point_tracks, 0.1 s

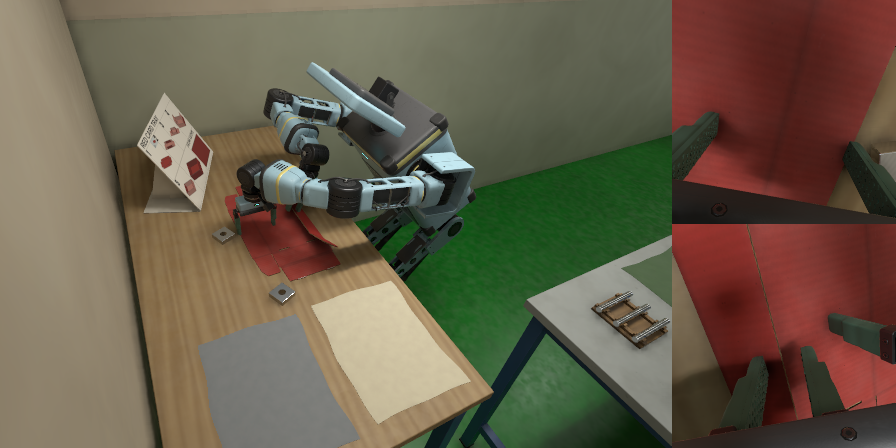R -147 -57 1385, -38 81 44, -79 -4 -61, 31. L -269 7 1348, -6 77 63, -88 26 -40, 110. Base. Camera 1688, 6 -77 -63
0: (304.7, 176.9, 1.332)
1: (298.8, 207.1, 1.401)
2: (286.3, 206.1, 1.370)
10: (253.0, 196.1, 1.272)
11: (236.7, 230.2, 1.321)
12: (273.4, 220.2, 1.374)
base: (0.000, 0.000, 0.000)

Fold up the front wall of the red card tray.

0: (304.0, 178.8, 1.335)
1: (297.9, 208.8, 1.404)
2: (285.6, 207.8, 1.373)
10: (253.7, 199.1, 1.281)
11: (237.9, 233.0, 1.331)
12: (274.4, 222.8, 1.382)
